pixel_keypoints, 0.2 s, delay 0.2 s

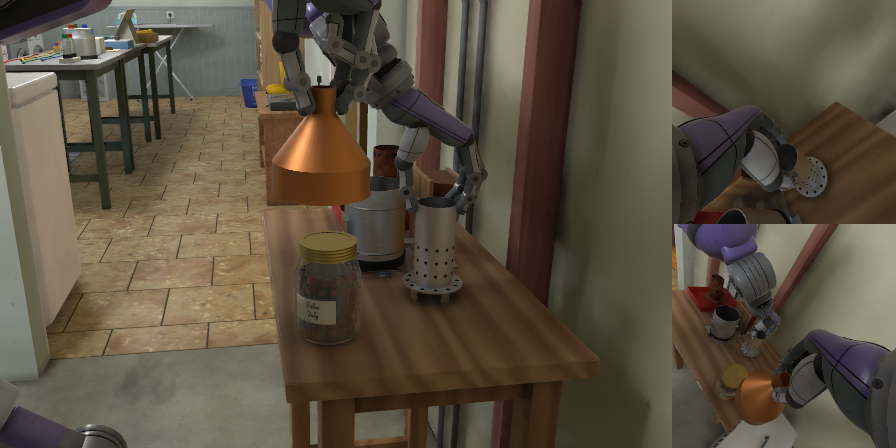R -10 -110 569, 0 95 31, 85 -17 50, 16, tips 15 30 124, 24 61 125, 6 59 125, -10 43 56. L 120 -26 778, 0 95 31, -100 1 -4, 42, tips 15 -19 124, 21 -75 125, 3 -75 125, -12 -69 122. Base. Camera 343, 0 -95 -32

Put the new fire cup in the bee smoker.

R486113499477311506497308493t502515495i498491497m500494497r500499500 L607244477582402479622401478t501482497i499512498m500508498r500501500 B500500500
